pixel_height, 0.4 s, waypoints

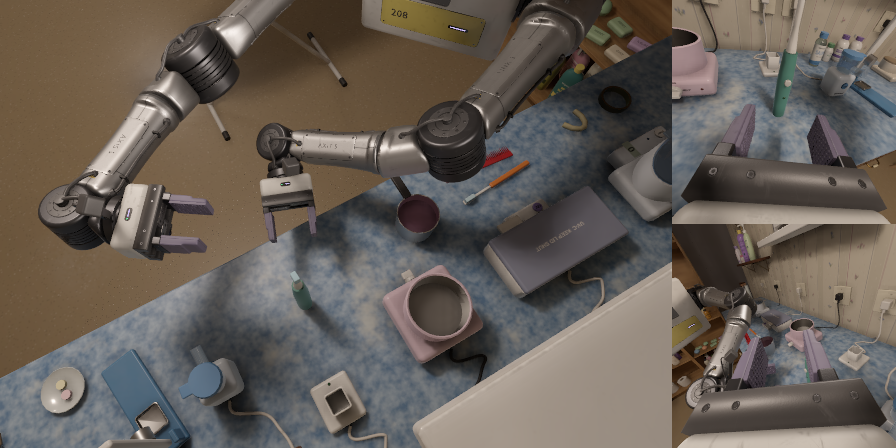R -203 554 226, 100 0 -8, -8 3 -100, 46. L -96 751 292, 14 20 -97, -99 1 -15, 65. Base. Camera 851, -2 92 38, 100 2 0

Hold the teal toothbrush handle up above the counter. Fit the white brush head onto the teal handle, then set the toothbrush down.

done
